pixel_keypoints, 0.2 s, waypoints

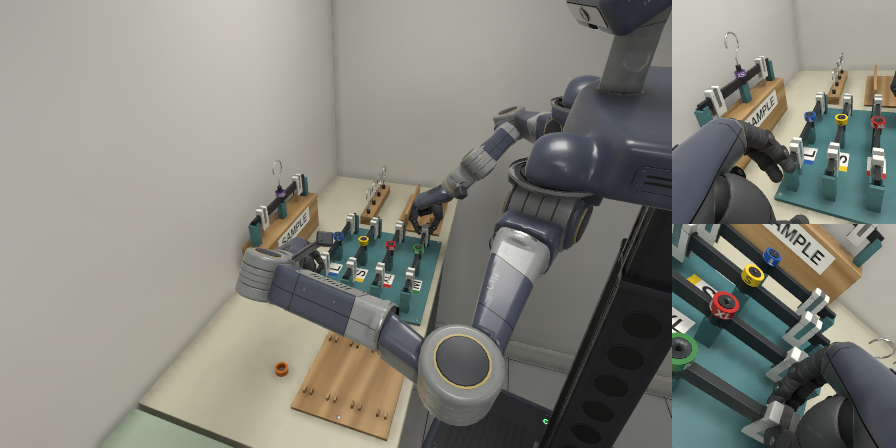R 252 15 1120, 3 86 51, -94 -16 31, 13, tips 14 31 124, 24 58 125, 7 59 125, -11 43 56, -22 42 51. L -36 98 811, 46 52 72, 30 68 -68, 38, tips 15 -20 124, 24 -73 125, 6 -73 126, -10 -40 66, -22 -39 59. Base. Camera 698, -3 -85 -52

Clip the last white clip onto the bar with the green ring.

R591449499591507501584505498t502519494i497490496m499491496r500500500l500500500 L450528499486588496478552502t499500500i500499500r500500500l501500500 B500500500
